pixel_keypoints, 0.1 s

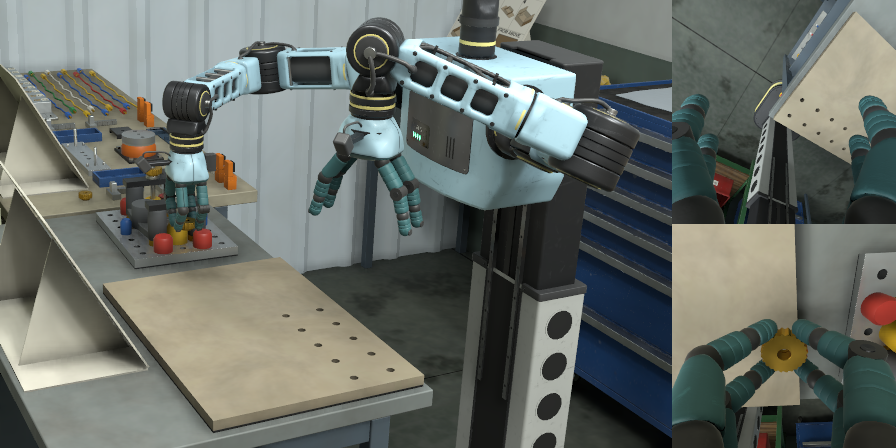R -270 -5 2015, -5 94 34, -41 -33 85, 10, tips 19 -13 130, 19 14 130, -19 16 131, -19 -15 131. L 39 -16 1485, -5 94 35, -88 -20 42, 112, tips 19 66 131, 19 -66 131, -19 -66 131, -19 66 131. Base. Camera 831, 5 -94 -35

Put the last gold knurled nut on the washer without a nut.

R346370523350465527342462520t499514494i500478490m500475488r500524489 L534350500485466500573495500 B500500500
